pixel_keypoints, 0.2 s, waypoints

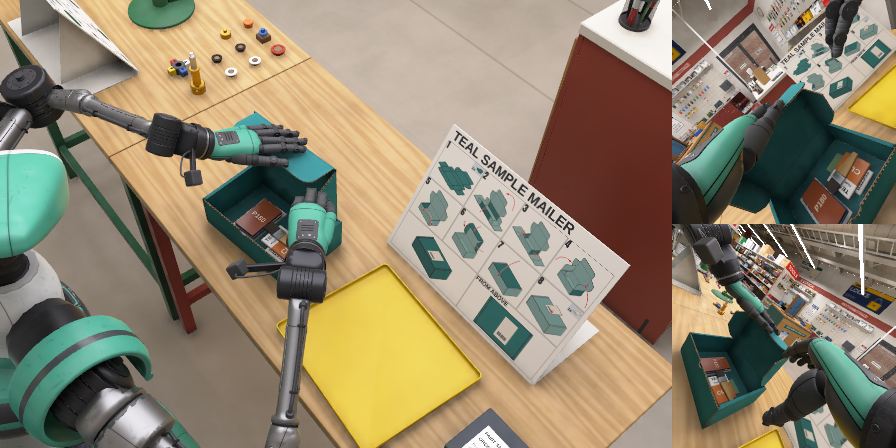R -56 11 1246, 2 14 99, 6 -99 14, 88, tips 15 -5 124, 21 99 126, 4 98 126, -13 99 122, -27 96 107. L -148 -96 1391, 29 50 82, -89 46 4, 29, tips 55 -104 74, 27 -144 96, 4 -153 103, -18 -145 98, -40 -123 85. Base. Camera 2048, 0 -61 -79

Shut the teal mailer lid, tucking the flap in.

R463494501465552501469465500t500500500i500500500m500500500r500500500l499503498 L396383506410443505429429506t500500500i500501501m500499499r500500500l500500500 B500500500
